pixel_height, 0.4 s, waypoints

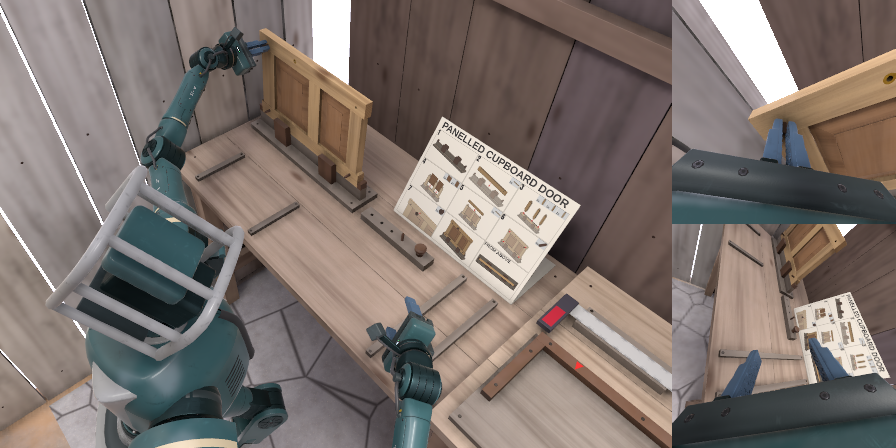R 136 945 577, -2 46 89, 45 -79 42, 67. L -203 854 1422, 67 21 71, 47 62 -63, 7. Base. Camera 1170, 1 75 66, 100 -1 0

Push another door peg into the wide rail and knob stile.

R400317224 L261046314501500497493
